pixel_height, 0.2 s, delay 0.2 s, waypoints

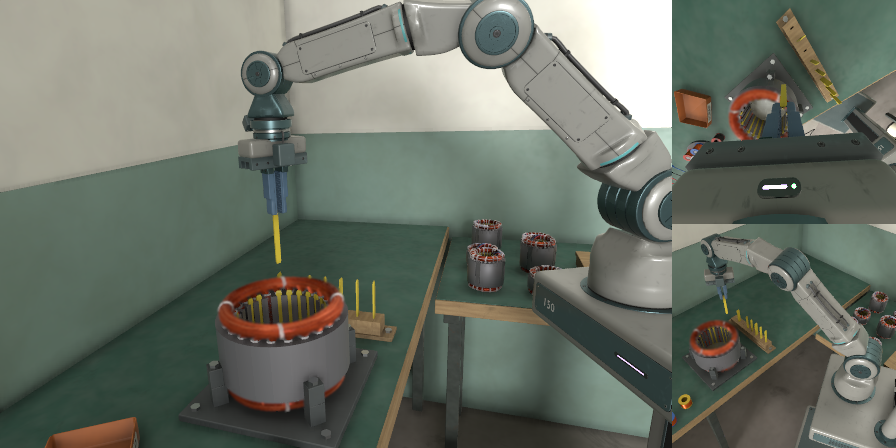R -113 178 778, -1 100 0, 77 1 63, 9. Base. Camera 459, -1 27 96, 100 4 0

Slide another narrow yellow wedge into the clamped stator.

R263223267500524500491 B500500500
